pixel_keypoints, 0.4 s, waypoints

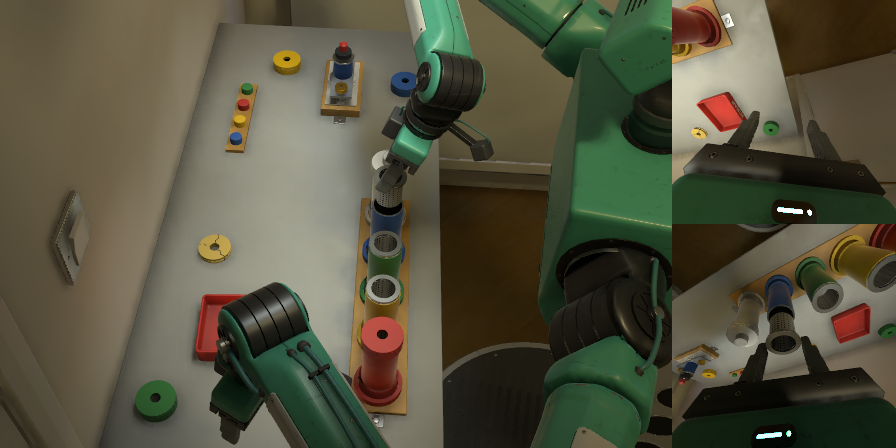R 83 -80 1216, -33 52 78, -33 72 -62, 50. L -105 222 959, -16 58 80, -48 67 -57, 71. Camera 1085, 1 -65 -76

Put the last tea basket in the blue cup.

R582377526557424522545467526 L421707500392816500433728500
